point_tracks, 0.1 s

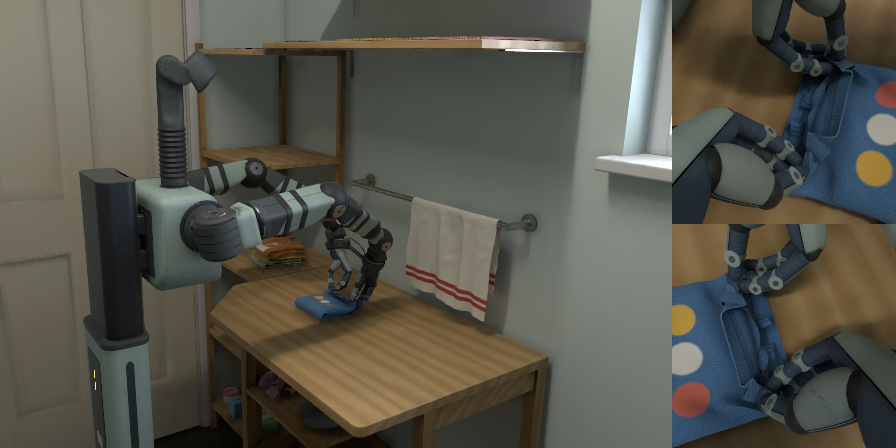R 50 219 1891, -50 86 -14, 24 29 93, 2, tips 14 33 103, 18 48 105, 3 49 105, -11 47 102. L -13 189 1980, -51 85 -13, -85 -53 -7, 0, tips 14 -37 102, 18 -49 105, 3 -49 105, -11 -45 103. Base. Camera 726, 1 -97 -25
0: (372.5, 262.7, 1.907)
1: (351.4, 297.9, 1.880)
2: (353.1, 299.3, 1.901)
3: (0.014, 0.033, 0.103)
4: (0.018, 0.048, 0.105)
5: (0.003, 0.049, 0.105)
6: (-0.011, 0.047, 0.102)
10: (350.8, 251.7, 1.996)
11: (327.8, 283.7, 1.980)
12: (333.4, 287.1, 1.981)
13: (0.014, -0.037, 0.102)
14: (0.018, -0.049, 0.105)
15: (0.003, -0.049, 0.105)
16: (-0.011, -0.045, 0.103)
base: (0.000, 0.000, 0.000)

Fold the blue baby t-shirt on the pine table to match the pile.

0: (372.8, 262.6, 1.908)
1: (351.3, 297.4, 1.876)
2: (353.9, 299.6, 1.908)
3: (0.013, 0.023, 0.105)
4: (0.018, 0.054, 0.106)
5: (0.003, 0.055, 0.106)
6: (-0.011, 0.054, 0.102)
10: (351.0, 251.7, 1.997)
11: (326.8, 283.1, 1.980)
12: (335.3, 288.2, 1.982)
13: (0.012, -0.025, 0.104)
14: (0.018, -0.054, 0.105)
15: (0.003, -0.054, 0.105)
16: (-0.010, -0.052, 0.102)
